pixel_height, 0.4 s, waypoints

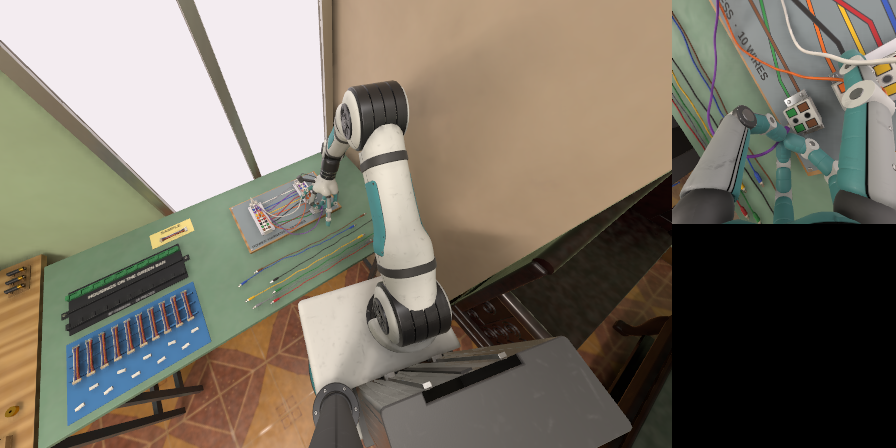R -61 784 560, -21 93 -29, 78 34 53, 2, tips 0 -9 133, 93 -30 143, 5 5 130, -7 8 133, -93 -30 143. Base. Camera 832, 0 85 52, 100 0 0

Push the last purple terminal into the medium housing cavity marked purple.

R320205063502500499498t500507495i498501502m497499498r505494495l502501501 B500500500
